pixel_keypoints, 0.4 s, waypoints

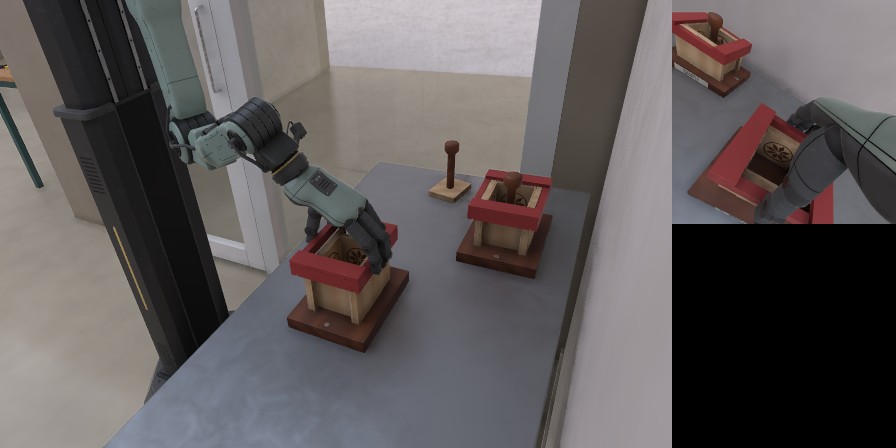R 18 38 866, 13 78 62, 88 20 -44, 115, tips 19 -15 146, 28 130 146, 6 129 148, -16 129 144. Base. Camera 635, -9 -83 -54

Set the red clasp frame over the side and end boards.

R501465517479533513542557517t498533504i500479505m500488501r500493502 B500500500
